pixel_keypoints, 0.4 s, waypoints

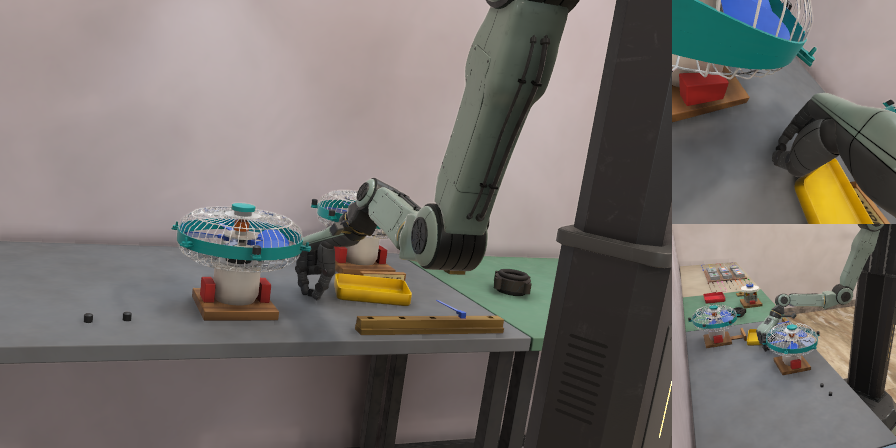R -51 141 1553, -15 96 22, -71 -26 65, 4, tips 21 41 148, 21 74 150, 8 53 77, -14 51 68. Base. Camera 466, 12 -97 -20

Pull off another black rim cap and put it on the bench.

R482490498482575495468567500t498488501i498508499m500498508r500497510 B500500500
